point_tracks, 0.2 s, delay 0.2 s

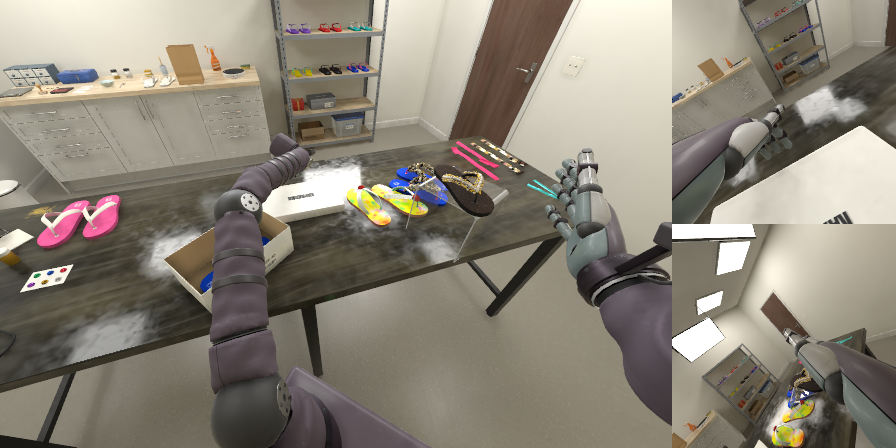R 250 -45 375, -53 -45 72, 83 -44 34, 32, tips 61 118 83, 27 160 110, 4 171 116, -18 161 111, -41 133 101. L -156 -182 1069, 15 66 73, 29 68 -67, 0, tips 61 -118 83, 33 -92 139, 7 -102 143, -12 -99 136, -28 -108 120. Camera 674, 0 -72 -69
0: (609.2, 231.2, 0.289)
1: (492.6, 200.0, 0.366)
2: (513.7, 186.1, 0.384)
3: (0.061, 0.118, 0.083)
4: (0.027, 0.160, 0.110)
5: (0.004, 0.171, 0.116)
6: (-0.018, 0.161, 0.111)
7: (-0.041, 0.133, 0.101)
10: (290.1, 155.9, 0.981)
11: (298.6, 181.5, 1.063)
12: (297.7, 178.9, 1.076)
13: (0.061, -0.118, 0.083)
14: (0.033, -0.092, 0.139)
15: (0.007, -0.102, 0.143)
16: (-0.012, -0.099, 0.136)
17: (-0.028, -0.108, 0.120)

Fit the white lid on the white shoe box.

0: (608.7, 230.8, 0.289)
1: (492.2, 199.7, 0.366)
2: (513.4, 185.8, 0.384)
6: (-0.018, 0.160, 0.111)
7: (-0.042, 0.136, 0.097)
10: (289.9, 156.1, 0.984)
11: (298.5, 181.4, 1.066)
12: (297.5, 178.7, 1.079)
13: (0.061, -0.118, 0.084)
14: (0.032, -0.093, 0.139)
16: (-0.013, -0.099, 0.136)
